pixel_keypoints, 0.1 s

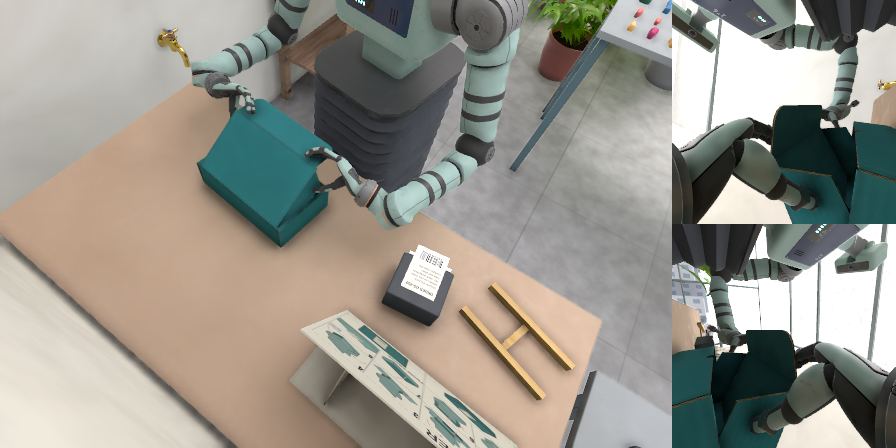R -233 -262 953, 24 96 -16, 67 -28 -69, 74, tips 14 -3 105, 18 84 105, 4 83 105. L -50 -118 880, -95 4 30, 15 92 36, 74, tips 14 3 105, 17 -84 105, 4 -83 105. Base. Camera 1645, 6 -51 -86

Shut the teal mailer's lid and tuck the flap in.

R396277500396353498414328503t499499500i500497501m500500500 L528416500481449499474395502t500500500i501503500m500501500 B500500500
